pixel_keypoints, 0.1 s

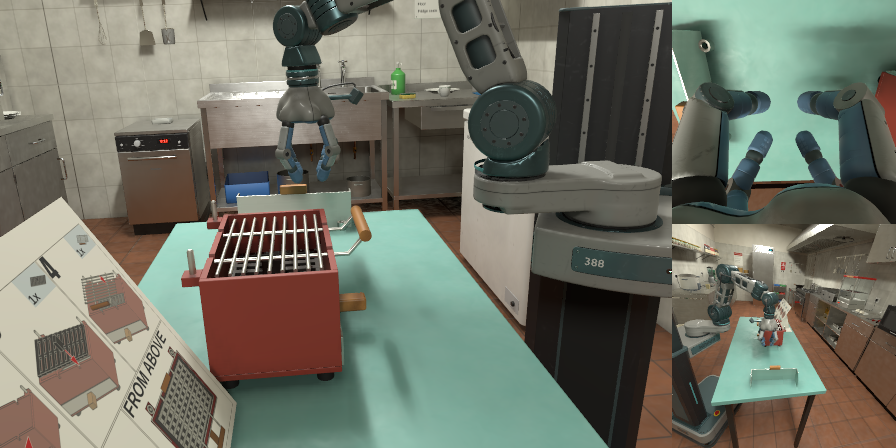R -51 -103 1046, 6 95 31, -67 27 -69, 46, tips 0 -33 157, 32 0 157, 0 32 158, -32 0 157. Base. Camera 400, -4 -95 -31

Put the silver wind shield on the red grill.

R462328555477412555453422553t500501500i500500500m500500500r500500500
